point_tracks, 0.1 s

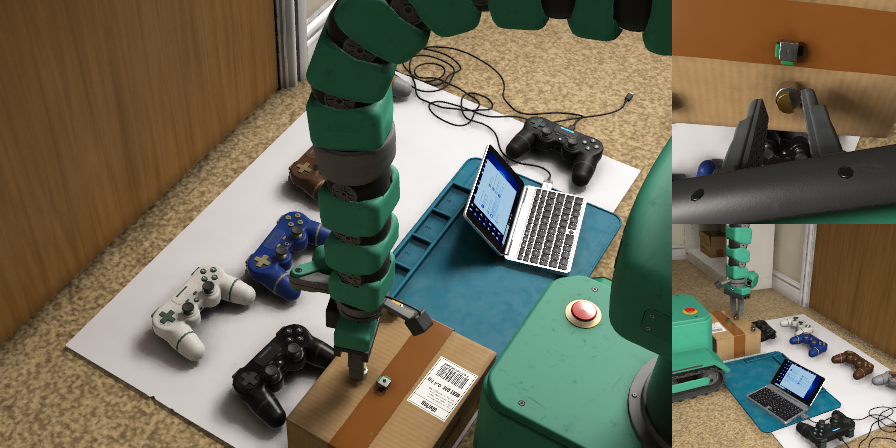R 34 188 1487, 0 68 73, -26 71 -66, 30. Camera 1354, -1 -68 -73
0: (360.2, 304.0, 1.399)
1: (363.5, 344.2, 1.503)
2: (354.8, 372.6, 1.470)

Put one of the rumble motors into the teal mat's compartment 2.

0: (360.3, 304.0, 1.400)
1: (361.0, 352.6, 1.494)
2: (357.5, 364.0, 1.481)
